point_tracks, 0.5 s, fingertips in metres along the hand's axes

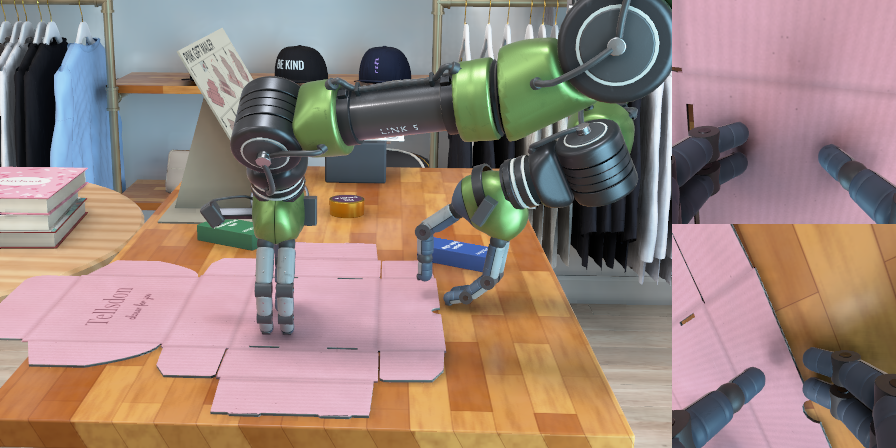R 128 68 1222, -45 79 42, 80 57 -20, 26, tips 0 -22 145, 12 22 147, -12 20 147. L -64 97 1149, -1 96 27, 5 -26 96, 48, tips 0 33 146, 12 -33 147, -12 -33 147. Base. Camera 422, 0 -96 -27
0: (493.0, 200.4, 1.172)
1: (425.7, 268.7, 1.227)
2: (456.8, 290.6, 1.218)
3 thumb: (0.000, -0.022, 0.145)
4 index: (0.012, 0.022, 0.147)
5 middle: (-0.012, 0.020, 0.147)
10: (277.9, 206.3, 1.117)
11: (281.7, 298.9, 1.181)
12: (275.6, 319.9, 1.116)
13 thumb: (0.000, 0.033, 0.146)
14 index: (0.012, -0.033, 0.147)
15 middle: (-0.012, -0.033, 0.147)
base: (0.000, 0.000, 0.000)

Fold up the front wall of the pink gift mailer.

0: (478.7, 200.9, 1.173)
1: (412.0, 269.2, 1.228)
2: (443.6, 291.4, 1.219)
4 index: (0.012, 0.021, 0.146)
5 middle: (-0.012, 0.021, 0.146)
10: (279.5, 217.2, 1.120)
11: (284.1, 307.6, 1.190)
12: (277.1, 332.5, 1.112)
13 thumb: (0.000, 0.043, 0.147)
14 index: (0.012, -0.035, 0.148)
15 middle: (-0.012, -0.034, 0.148)
